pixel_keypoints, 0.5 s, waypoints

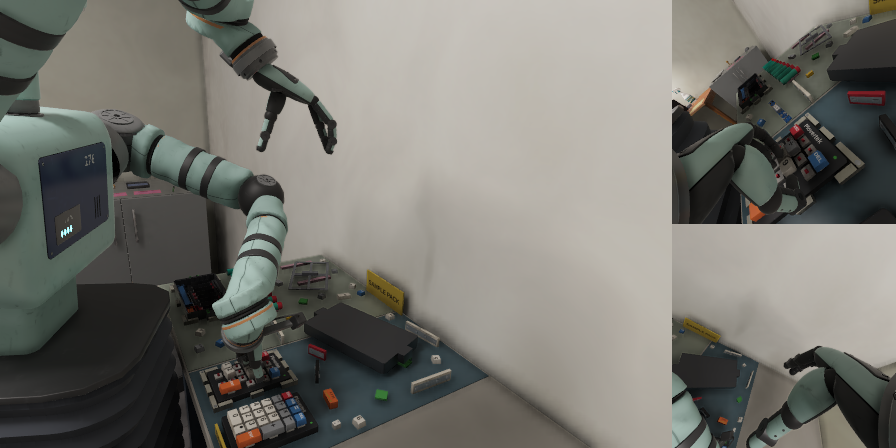R -61 -117 606, -2 95 30, 99 -1 12, 81, tips 13 -10 103, 18 89 104, 3 90 105. L -147 265 722, 13 94 31, 52 20 -83, 16, tips 14 -19 91, 14 -58 89, 5 -36 62. Base. Camera 1297, 2 -95 -30

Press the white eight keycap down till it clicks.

R458253501425381501492382501 L403643507422739502414721508t500500500i499497505m500500500 B500500500
